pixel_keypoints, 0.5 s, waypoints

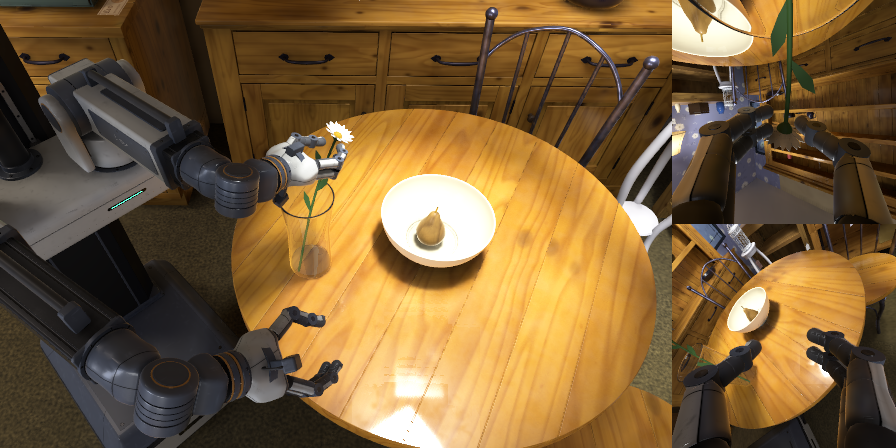R -20 179 734, 70 -7 71, 25 95 -16, 50, tips 0 -34 145, 12 33 146, -12 33 147. L -15 -141 925, 55 -37 75, -77 -57 28, 23, tips 0 21 145, 12 -20 147, -12 -20 146. Camera 1692, 0 -63 -77

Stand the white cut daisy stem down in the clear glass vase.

R420711500t500500500i500500500m500500500 L428444463453393473490434458t500524500i500477500m500476500
